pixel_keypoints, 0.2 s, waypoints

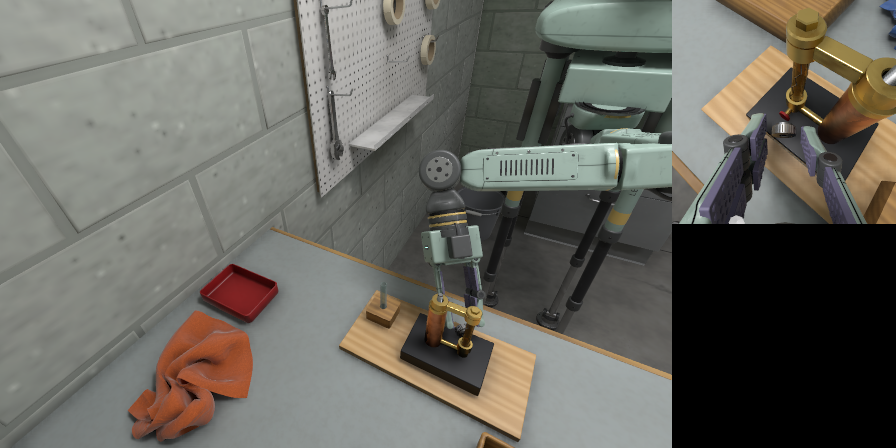R 212 154 579, 13 99 -4, -99 13 -4, 33. Base. Camera 559, -7 -79 -61

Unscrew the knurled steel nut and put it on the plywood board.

R614540501
